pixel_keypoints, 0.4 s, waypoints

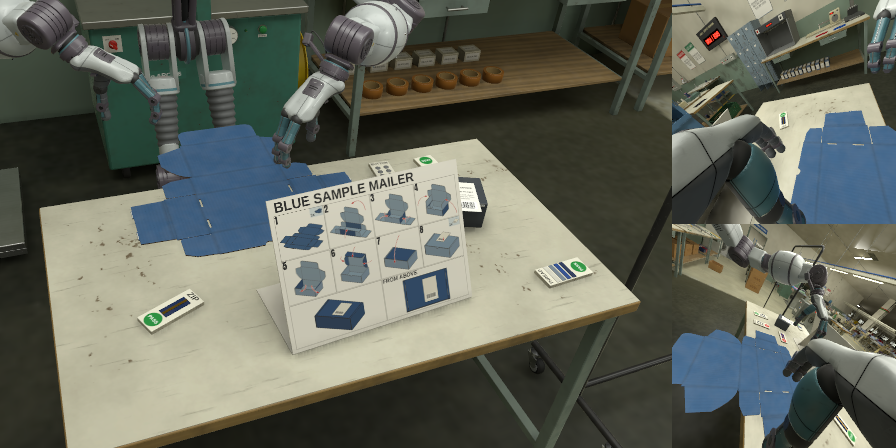R -467 -251 1539, 6 78 62, 99 3 -14, 96, tips 22 1 154, 30 117 155, 6 118 154. L -86 -173 1498, -15 73 66, 53 -50 68, 95, tips 22 -1 154, 30 -116 155, 6 -118 154. Base. Camera 1019, 8 -78 -62

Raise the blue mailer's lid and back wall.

R291280523294356521336334528t500502499i500497500m500496500 L459378518472431510432451529t500499500i500502500m500504500 B500500500
